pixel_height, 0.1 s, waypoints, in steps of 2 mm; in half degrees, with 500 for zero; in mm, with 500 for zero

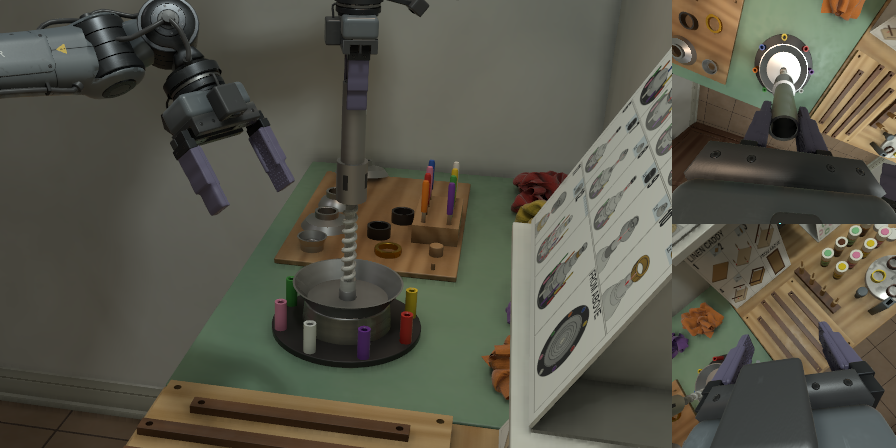R -90 364 950, 49 77 -42, -65 0 -76, 94. L 36 335 1258, 0 100 0, 7 0 -100, 36. Camera 1561, 1 39 92, 100 -2 0

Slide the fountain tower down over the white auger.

R249187599 L354102609500500500464
